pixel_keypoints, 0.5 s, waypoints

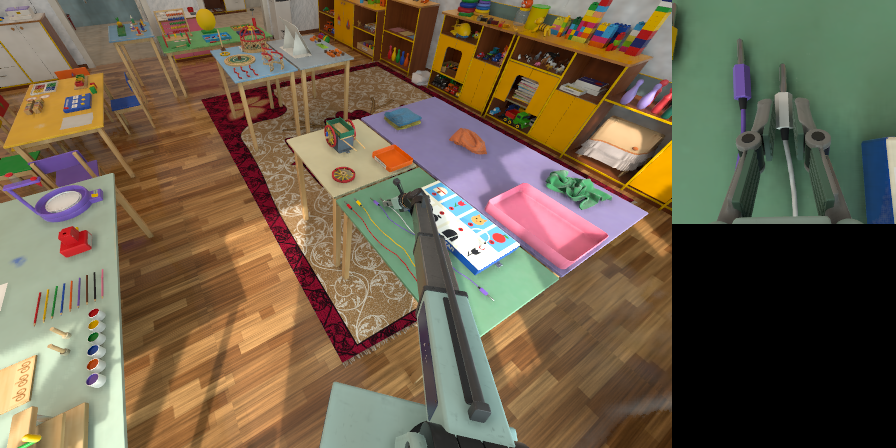R 252 -104 1318, -39 -1 92, 84 -41 35, 14. Base. Camera 944, 0 -66 -75

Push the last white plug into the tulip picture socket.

R577438414563456426565452422 B500500500
